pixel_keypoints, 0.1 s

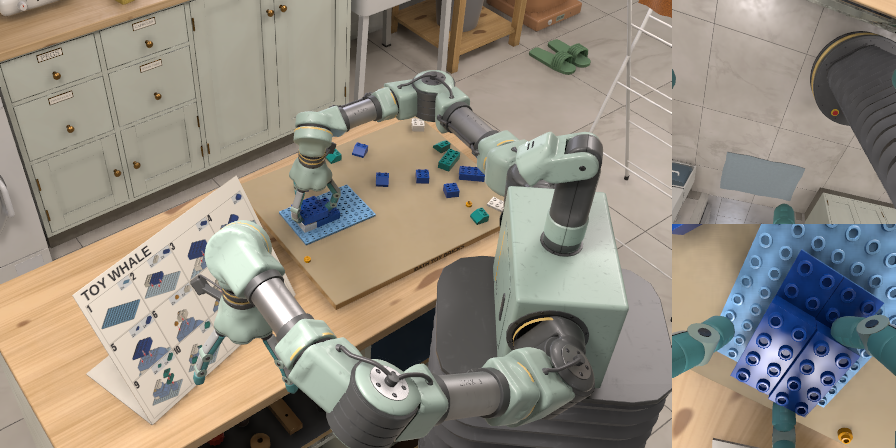R -63 -43 1949, -7 65 75, 52 67 -53, 71, tips 0 -45 147, 38 21 147, -37 22 146. L -134 211 1313, -1 73 68, 10 -68 73, 142, tips 0 82 147, 71 -41 147, -71 -41 147. Base. Camera 2253, 1 -73 -68

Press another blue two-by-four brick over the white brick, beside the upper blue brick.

R473417501461450502482491500t500494500i498506500m503505500 L408624500422641500404765500 B500500500
